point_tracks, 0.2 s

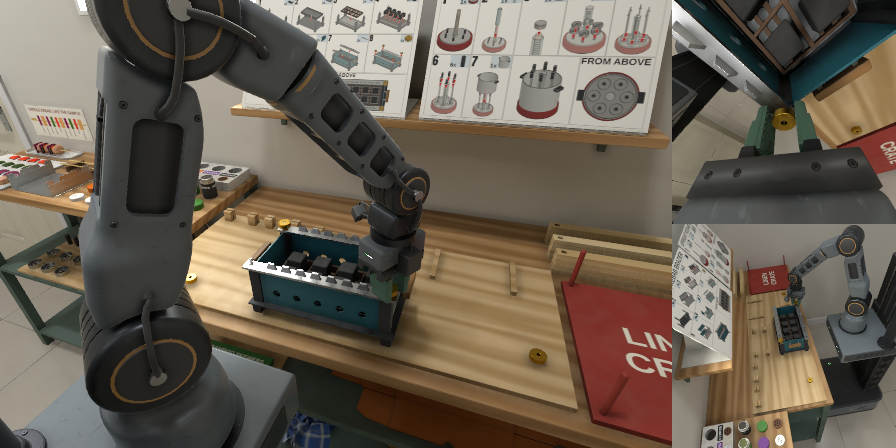R 90 105 616, 3 85 52, 79 -34 52, 27. Base. Camera 560, -3 -85 -52
0: (392.4, 224.6, 0.553)
1: (378.4, 291.7, 0.604)
2: (398.3, 279.6, 0.628)
base: (0.000, 0.000, 0.000)

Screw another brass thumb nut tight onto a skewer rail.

0: (392.3, 224.8, 0.553)
1: (378.1, 287.3, 0.613)
2: (398.9, 284.3, 0.618)
